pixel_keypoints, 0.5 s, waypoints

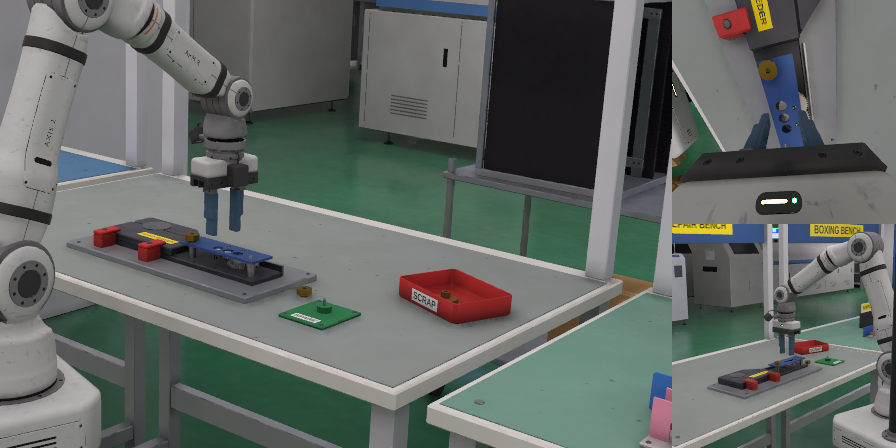R -193 3 1920, -5 97 24, 71 -14 69, 40. Camera 592, 5 -97 -25

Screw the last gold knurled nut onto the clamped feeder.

R428410478425521474428507483
